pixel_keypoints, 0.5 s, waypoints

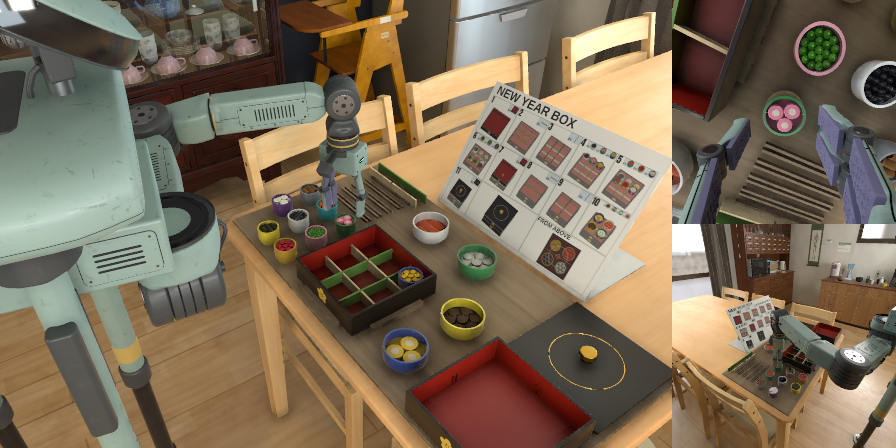R 19 -43 1264, 4 80 60, -86 -28 43, 61. Base. Camera 1523, -3 -80 -60

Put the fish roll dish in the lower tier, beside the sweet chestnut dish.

R506416515 B500500500
